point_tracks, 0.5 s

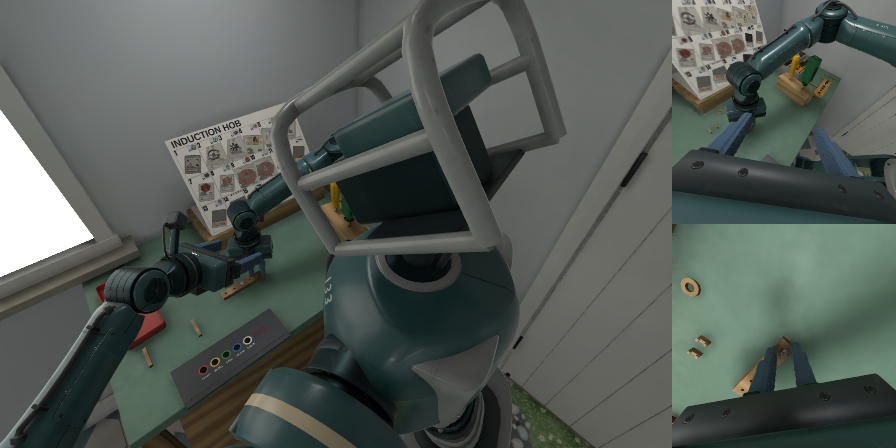R -227 136 943, 2 75 66, 100 -7 5, 22. L -197 56 643, 36 -17 92, 92 24 -32, 86. Base. Camera 1488, -3 -74 -67
0: (248.1, 240.5, 0.864)
1: (248.9, 270.9, 0.942)
2: (263.6, 269.8, 0.944)
10: (187.2, 269.4, 0.533)
11: (257.4, 258.8, 0.626)
12: (212.9, 244.2, 0.660)
base: (0.000, 0.000, 0.000)

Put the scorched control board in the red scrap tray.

0: (248.1, 240.5, 0.864)
1: (243.2, 271.3, 0.941)
2: (269.3, 269.4, 0.944)
10: (187.2, 269.5, 0.533)
11: (257.4, 258.9, 0.626)
12: (212.9, 244.3, 0.660)
